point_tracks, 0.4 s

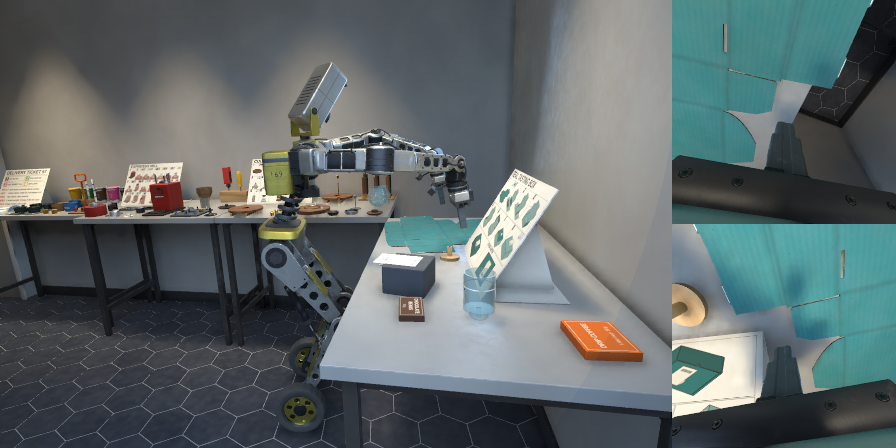R 434 1 1350, 22 95 21, 9 -23 97, 0. L 472 -100 1757, 23 95 21, 9 -24 97, 0. Base. Camera 418, -6 -97 -23
0: (456.7, 189.2, 1.325)
1: (462.9, 224.1, 1.341)
2: (461.6, 222.7, 1.360)
10: (436.6, 174.1, 1.731)
11: (441.0, 200.1, 1.766)
12: (441.8, 200.9, 1.747)
base: (0.000, 0.000, 0.000)

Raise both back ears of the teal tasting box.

0: (457.6, 207.7, 1.341)
1: (463.9, 241.8, 1.357)
2: (462.6, 240.2, 1.376)
10: (437.4, 188.7, 1.741)
11: (441.7, 214.3, 1.776)
12: (442.5, 215.2, 1.756)
